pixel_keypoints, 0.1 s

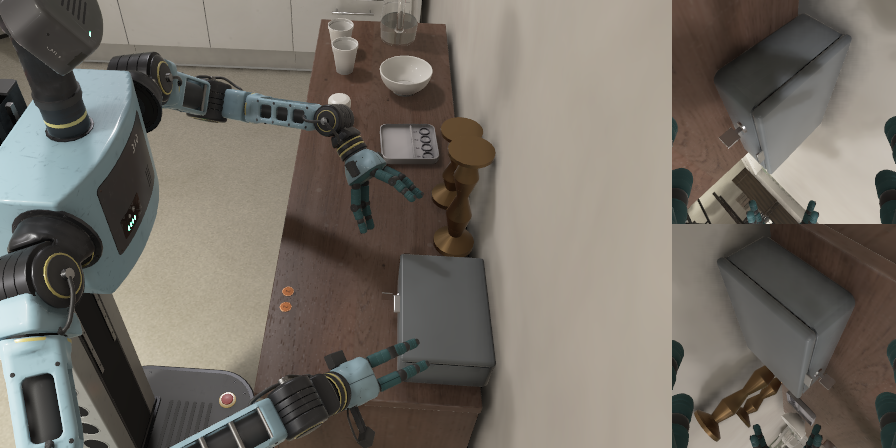R 82 238 1031, 61 -6 79, -68 47 56, 112, tips 19 -66 131, 19 67 131, -19 66 131, -19 -66 131. L 110 -28 1289, 52 85 -9, 68 -47 -56, 112, tips 18 66 131, 19 -69 130, -19 -66 131, -19 67 131. Camera 1052, 0 -69 -72

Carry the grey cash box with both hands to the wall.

R497739485570689488514728486t500501500i500499500m500501500r500500500 L516393495570443494523490494t500500500i500502501m500500500r500500500
